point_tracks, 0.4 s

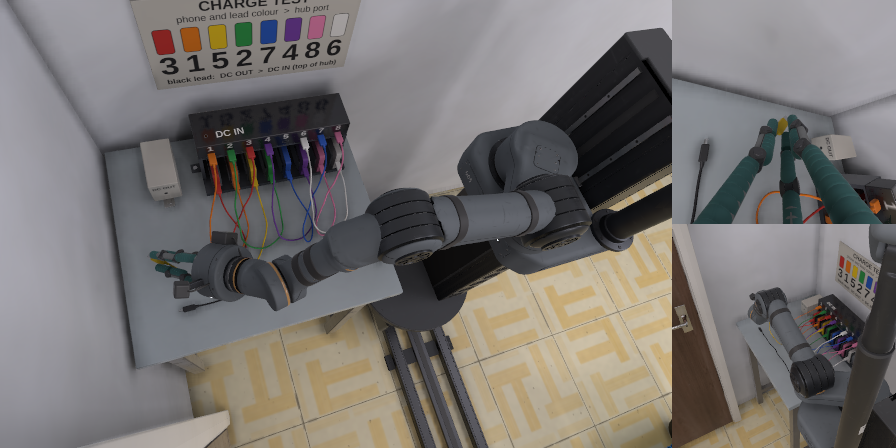R -345 71 851, -86 -9 51, -39 -53 -75, 19. Base. Camera 960, 17 -38 -91
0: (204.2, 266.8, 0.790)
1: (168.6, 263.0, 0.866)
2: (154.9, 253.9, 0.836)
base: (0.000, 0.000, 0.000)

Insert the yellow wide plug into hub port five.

0: (251.6, 280.5, 0.774)
1: (213.9, 264.5, 0.851)
2: (208.3, 258.8, 0.837)
